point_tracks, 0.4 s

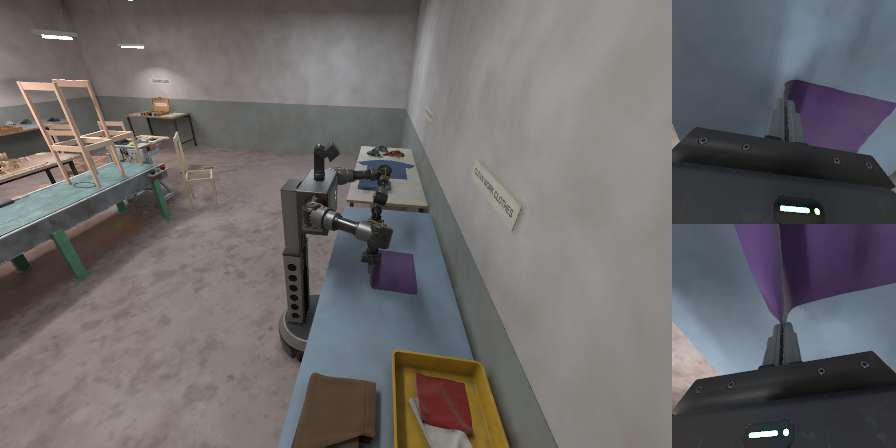R 199 274 1629, -3 87 50, 98 12 -14, 2. L 268 79 1966, -2 86 51, 98 11 -15, 2. Base. Camera 1180, 2 -86 -50
0: (371.0, 253.4, 1.569)
1: (367.2, 269.9, 1.630)
2: (371.0, 270.4, 1.627)
10: (374.8, 219.4, 1.905)
11: (374.8, 234.4, 1.964)
12: (371.6, 234.0, 1.967)
base: (0.000, 0.000, 0.000)

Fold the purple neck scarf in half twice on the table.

0: (379.1, 251.7, 1.554)
1: (375.4, 268.5, 1.615)
2: (379.0, 269.0, 1.612)
10: (381.4, 217.9, 1.890)
11: (381.4, 233.0, 1.949)
12: (378.4, 232.7, 1.952)
